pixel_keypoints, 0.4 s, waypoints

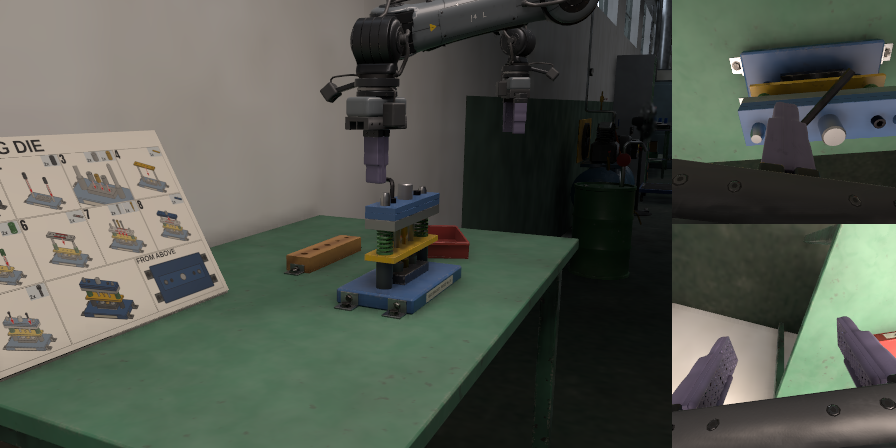R 444 -240 1639, 0 98 18, -3 18 -98, 94. L 64 -77 1046, 0 98 18, 69 -13 71, 0. Base. Camera 1160, 0 -98 -18

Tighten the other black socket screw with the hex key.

R678283500 L578314503579426504573427502 B500500500
